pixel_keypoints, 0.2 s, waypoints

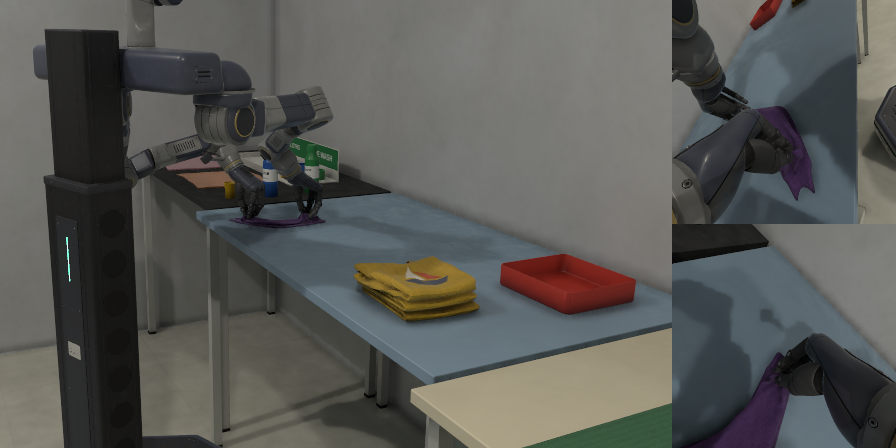R -88 -31 2249, -2 97 25, 85 -12 52, 0, tips 15 43 125, 23 53 126, 3 50 125, -13 46 122, -28 49 109. L -254 -28 2232, -3 97 25, -91 -13 39, 0, tips 14 -40 125, 20 -51 126, 4 -50 125, -12 -47 121, -28 -49 110. Base. Camera 564, 2 -97 -25

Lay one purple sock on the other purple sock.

R470424500466484500472483500t504534483i496481491m501491495r500500500l500500500 L412425500408485501416487500t506465482i499521491m501508496r500500500l500500500 B500500500
